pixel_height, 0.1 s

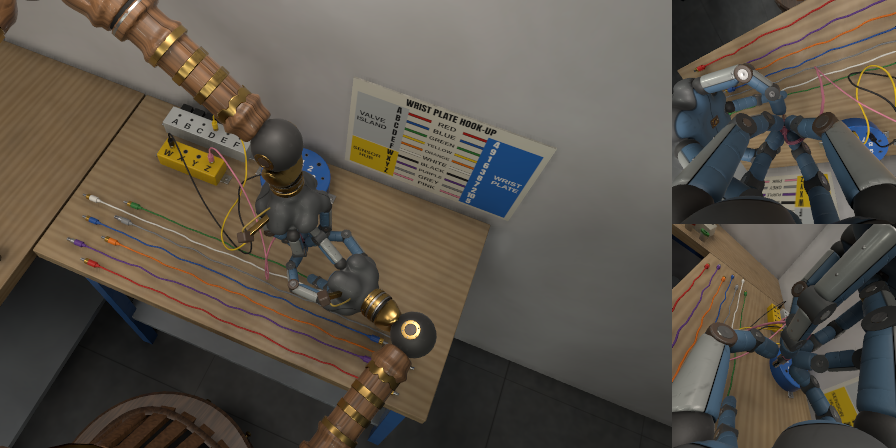R -18 1052 484, -71 17 68, 69 0 73, 27, tips 0 -23 163, 125 0 173, 0 23 163, -130 0 170. L -20 1027 487, 14 98 -11, -99 13 -3, 8, tips 0 15 179, 14 0 179, 0 -13 179, -14 0 180. Base. Camera 1243, 4 89 45, 100 -5 0

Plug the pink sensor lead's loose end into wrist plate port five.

R302246191500500500499t500500501i520500485m500500500r487500491 L301239215500500500492t500487492i482500489m500519488r521500487 B500500500
